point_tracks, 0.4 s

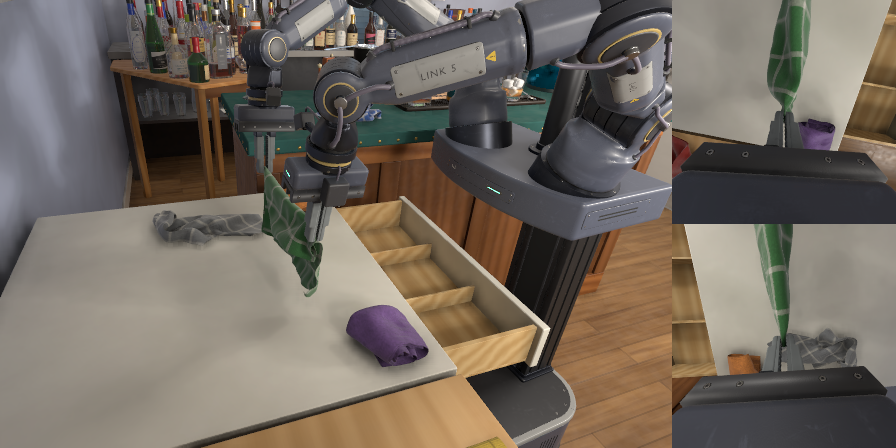R -146 -117 888, -5 94 33, -91 9 -40, 7. L -33 12 670, -18 80 57, 90 -10 42, 3. Base. Camera 1301, 4 -87 -49
0: (263.6, 104.9, 0.849)
1: (270.0, 165.4, 0.894)
2: (257.0, 165.9, 0.883)
10: (327.1, 162.2, 0.601)
11: (320.3, 230.0, 0.675)
12: (306.7, 231.6, 0.665)
base: (0.000, 0.000, 0.000)

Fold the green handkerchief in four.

0: (263.6, 105.0, 0.849)
1: (269.4, 165.4, 0.893)
2: (257.6, 165.9, 0.883)
10: (327.0, 162.3, 0.601)
11: (319.6, 230.2, 0.674)
12: (307.3, 231.6, 0.666)
